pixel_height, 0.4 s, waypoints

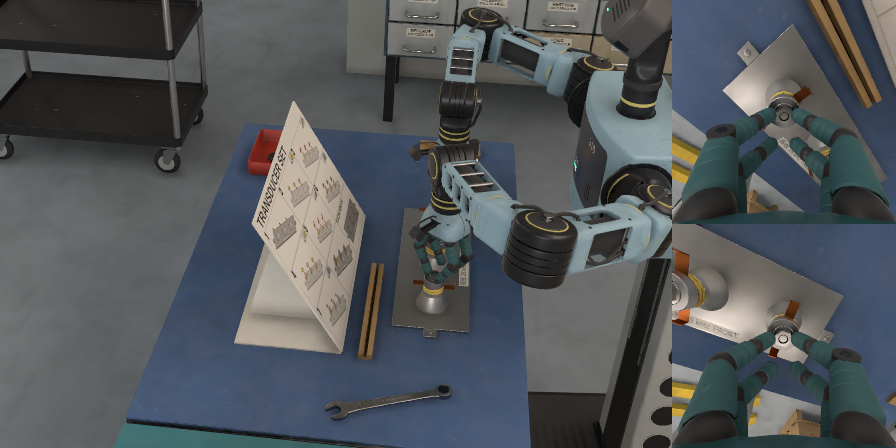R 245 1079 1629, 0 100 0, -28 0 96, 15, tips 19 -16 131, 19 15 131, -19 14 131, -19 -14 131. L 211 1080 1396, 0 100 0, -70 0 72, 15, tips 18 15 131, 19 -16 131, -19 -15 131, -19 14 131. Base. Camera 1164, 1 58 82, 100 -2 0

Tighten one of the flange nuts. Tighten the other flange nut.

R447195085500505500485t500528484i500462474m500463474r500537474 L440266085500506500485t500476487i500535477m500534479r500467479 B500500500
